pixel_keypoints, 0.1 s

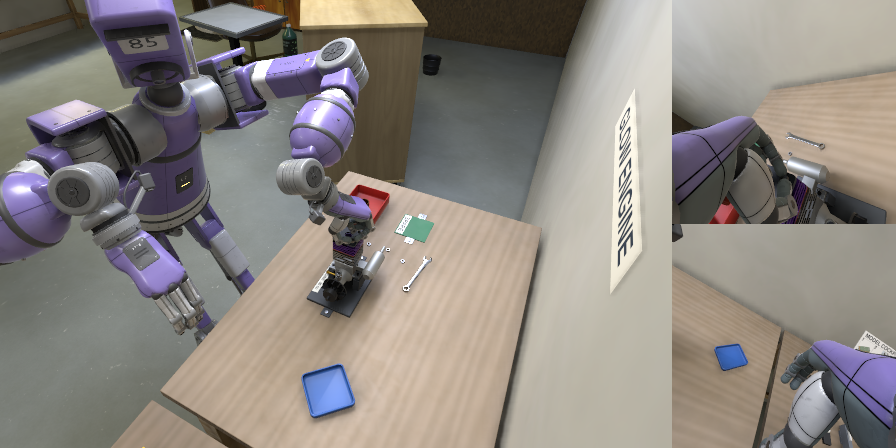R -256 129 654, 0 73 68, 78 42 -46, 69, tips 15 5 125, 21 89 125, 4 89 126, -12 89 122. L 37 40 900, 0 74 67, -93 25 -27, 0, tips 18 -34 106, 19 -55 108, 6 -44 73, -10 -40 65. Base. Camera 796, -1 -74 -68

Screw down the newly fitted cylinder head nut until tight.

R320540499325595501360638497t500500500i500500500m500500500r500499500 L518463499514525503520525496t501491496i501507496m500500497r500500497 B500500500
